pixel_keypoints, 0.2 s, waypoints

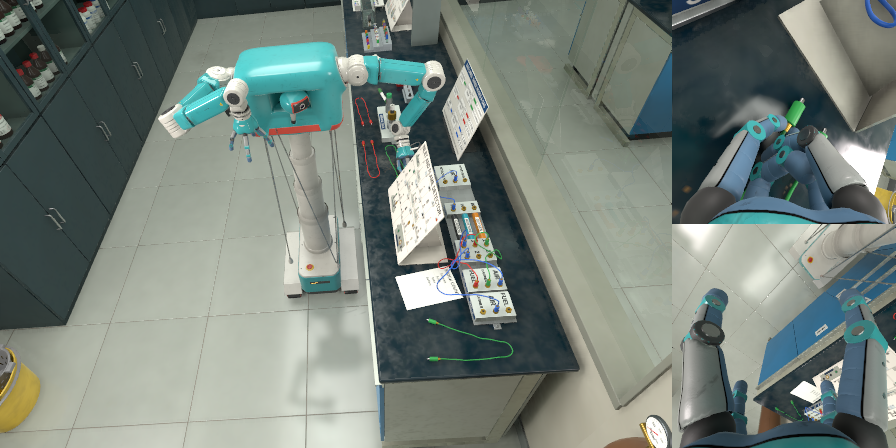R -301 -278 1545, 9 66 74, 100 -8 -4, 126, tips 0 -73 123, 72 0 123, 0 72 123, -72 0 123. L 335 -232 2007, 18 98 5, 7 4 -100, 0, tips 0 -17 96, 5 0 124, 0 17 68, -12 0 124. Base. Camera 2226, -8 -66 -74

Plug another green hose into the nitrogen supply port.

R407340500t500500500 L566387500571425500570425500t500494489i510500500m500501511r500500500
